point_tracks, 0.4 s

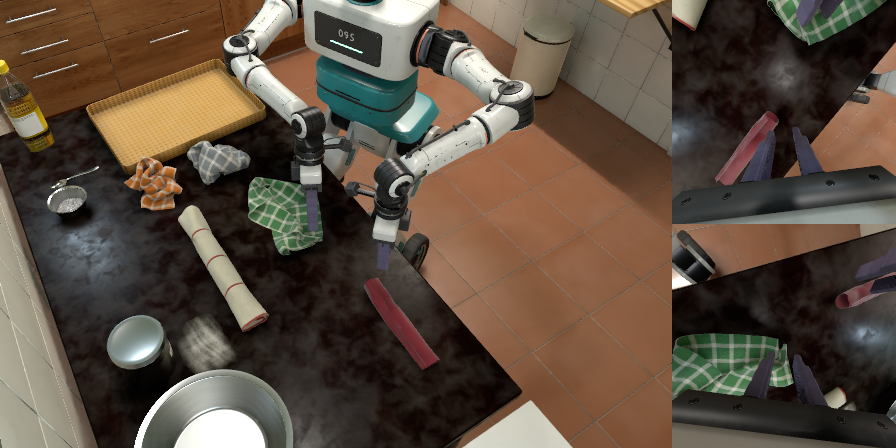R -57 -8 1380, 1 83 56, 6 56 -83, 34. L 111 76 1293, 0 64 77, 23 -75 63, 32. Base. Camera 1897, 0 -64 -77
0: (309.9, 176.8, 1.313)
1: (311.4, 213.7, 1.403)
2: (312.1, 225.8, 1.358)
10: (387.2, 222.5, 1.201)
11: (385.2, 247.3, 1.309)
12: (381.2, 265.0, 1.277)
base: (0.000, 0.000, 0.000)

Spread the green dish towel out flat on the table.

0: (310.0, 180.0, 1.319)
1: (311.5, 216.6, 1.408)
2: (312.1, 228.7, 1.363)
10: (387.1, 222.4, 1.201)
11: (385.2, 247.3, 1.309)
12: (381.1, 265.0, 1.277)
